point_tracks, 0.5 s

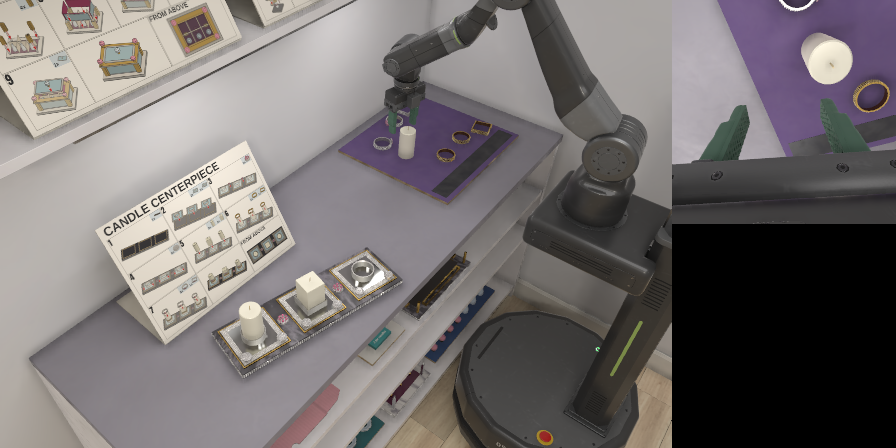R 190 -284 1692, 0 73 68, 80 -41 43, 66. Base. Camera 1107, -1 -73 -68
0: (404.9, 86.2, 1.610)
1: (390.1, 128.7, 1.673)
2: (413.0, 118.5, 1.710)
base: (0.000, 0.000, 0.000)

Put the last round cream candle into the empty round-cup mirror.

0: (411.9, 82.3, 1.664)
1: (397.5, 123.6, 1.727)
2: (419.5, 113.7, 1.765)
